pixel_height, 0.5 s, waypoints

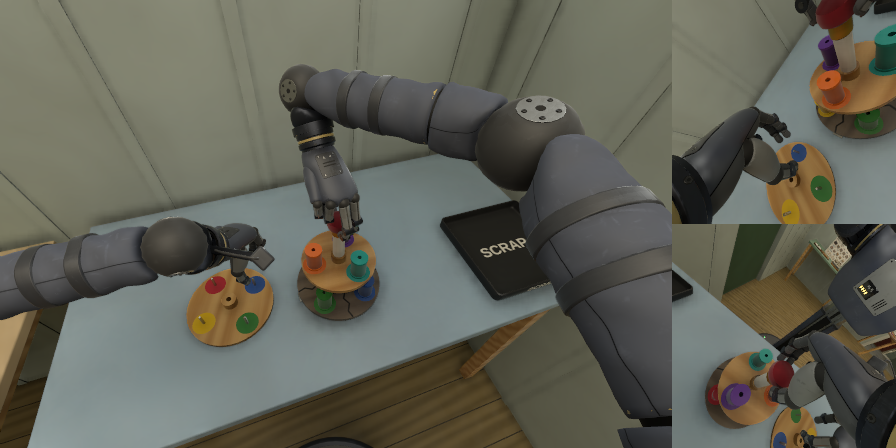R 7 398 367, 0 100 0, 42 0 -91, 40, tips 15 18 125, 24 73 126, 6 74 126, -10 43 56, -23 41 51. L -165 489 326, 0 100 0, -17 0 -98, 38, tips 15 -20 124, 24 -73 125, 6 -73 125, -10 -40 66, -22 -39 60. Base. Head 0 48. Camera 630, 0 74 67, 100 0 0

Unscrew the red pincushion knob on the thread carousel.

R339219232499575500511t500495500i500507500m500507500r500499503l501499503 L250267141500500500499t500500500i500500500m500500500r500500500l501500500 B500500500
